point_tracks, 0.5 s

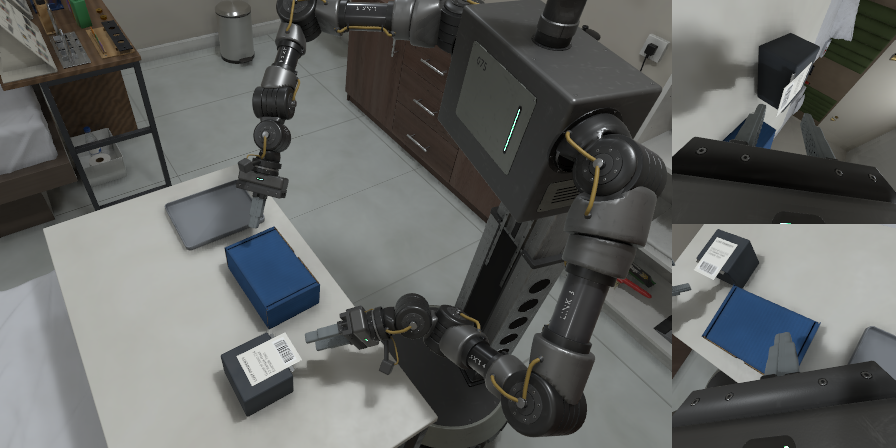R -195 -3 1175, -23 97 13, -95 -25 18, 0. L -41 245 1026, -93 29 20, -32 -47 -82, 50. Base. Camera 1014, 5 -69 -72
0: (263.8, 172.6, 1.160)
1: (257.2, 222.7, 1.173)
2: (249.5, 220.7, 1.177)
10: (369.9, 325.7, 1.002)
11: (309.3, 335.6, 0.997)
12: (321.2, 344.6, 1.055)
base: (0.000, 0.000, 0.000)

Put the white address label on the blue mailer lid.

0: (263.7, 172.7, 1.160)
1: (257.2, 222.8, 1.174)
2: (249.4, 220.7, 1.177)
10: (363.7, 327.1, 1.002)
11: (303.0, 337.2, 0.997)
12: (315.3, 346.1, 1.054)
